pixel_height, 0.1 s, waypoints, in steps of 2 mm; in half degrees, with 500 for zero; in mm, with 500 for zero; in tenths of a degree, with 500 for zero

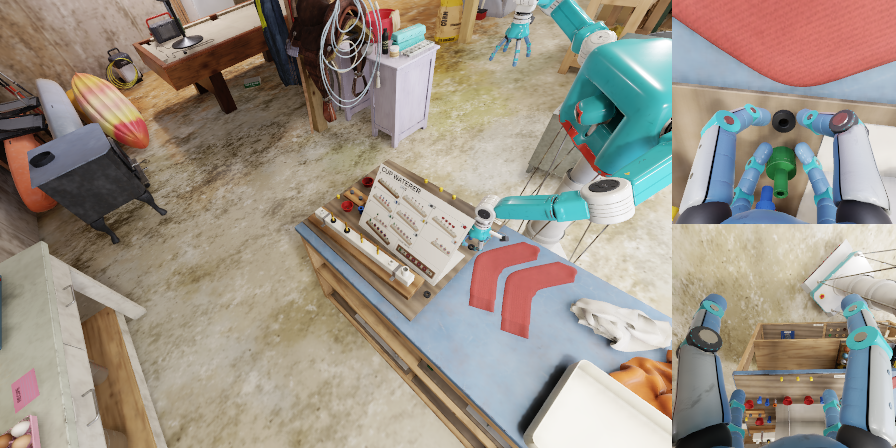R 667 593 1304, 0 100 -1, -10 -1 -100, 126, tips 0 -73 123, 72 0 123, 0 72 123, -72 0 123. L 412 984 628, 0 100 0, 3 0 -100, 38, tips 0 25 123, 26 0 123, 0 -26 123, -25 0 123. Base. Camera 1849, -11 78 62, 99 14 0

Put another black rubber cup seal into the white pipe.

R509055628500499500500t500500500i500500500m500500500r500500500 L471245422500500500499t500500500i500500500m500500500r500500500 B500500500
